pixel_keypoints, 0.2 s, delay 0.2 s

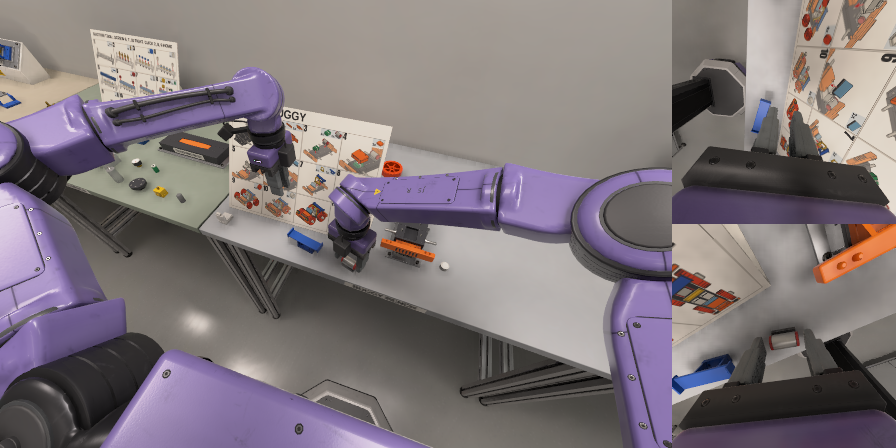R 34 85 624, 1 61 79, 79 48 -38, 54. L -131 -89 599, 0 62 79, 36 -74 57, 20. Base. Camera 1428, 0 -62 -79

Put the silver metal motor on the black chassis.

R515512519507548504518559529 L433376499
